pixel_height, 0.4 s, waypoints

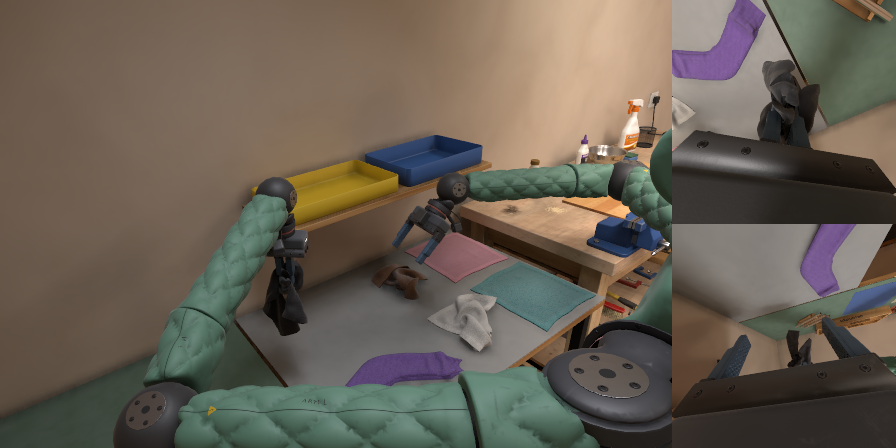R 160 600 1054, -63 71 -33, 46 0 -89, 100. L -151 556 875, 0 100 0, -99 0 17, 9. Camera 856, -3 43 90, 100 6 0

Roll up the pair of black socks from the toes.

R407250257 L286278300500500500495
